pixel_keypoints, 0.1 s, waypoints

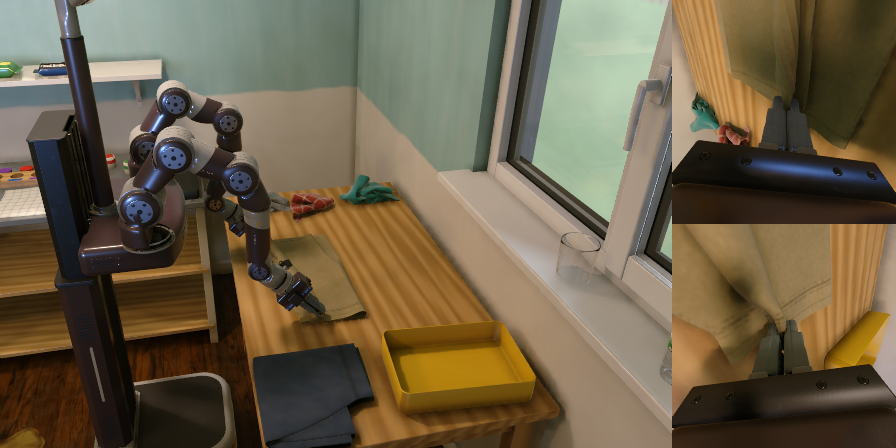R -48 241 1697, 69 58 43, 70 -68 -22, 9. L -243 40 2046, 67 52 53, -71 65 25, 5. Base. Camera 1074, 1 -87 -49

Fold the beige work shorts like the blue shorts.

R454587499483624499488618500 L408480499433511498436506500 B500500500
